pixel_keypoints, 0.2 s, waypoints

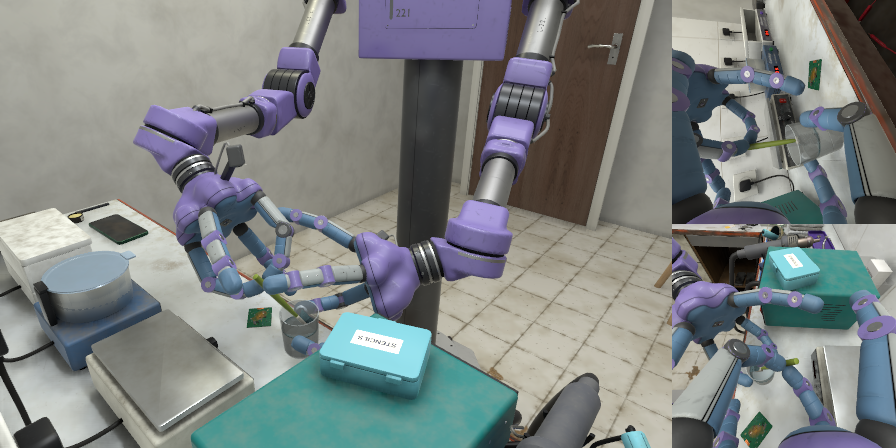R -94 85 614, 57 79 -22, -81 59 4, 1, tips 0 -10 163, 121 0 174, 0 10 163, -121 0 174. L -59 116 660, -94 31 10, 20 29 94, 164, tips 0 43 176, 140 0 160, 0 -140 160, -54 -1 180. Camera 1231, -2 -90 -43

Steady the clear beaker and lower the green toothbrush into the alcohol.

R391510521439608522430619522t500503498i501500500m499494496r499500500 L537582501474627491441606512t500497499i500500500m500500500r505504499
